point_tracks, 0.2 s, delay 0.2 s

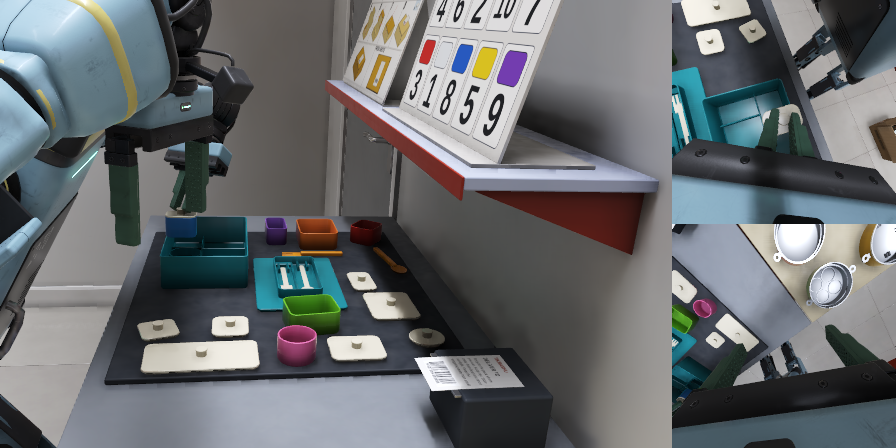R -167 -9 632, -6 95 30, -30 27 -91, 110. L -283 -36 1188, -25 92 -29, -93 -15 34, 15. Base. Camera 1330, 5 -95 -30
0: (161.4, 88.7, 0.596)
1: (197.1, 198.1, 0.691)
2: (123.8, 232.0, 0.572)
10: (201.3, 145.1, 1.223)
11: (173.0, 202.0, 1.194)
12: (189.3, 204.6, 1.182)
base: (0.000, 0.000, 0.000)

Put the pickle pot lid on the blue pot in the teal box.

0: (161.5, 88.8, 0.596)
1: (197.2, 198.2, 0.691)
2: (123.9, 232.2, 0.572)
10: (202.7, 157.0, 1.230)
11: (177.7, 214.3, 1.199)
12: (186.9, 215.9, 1.192)
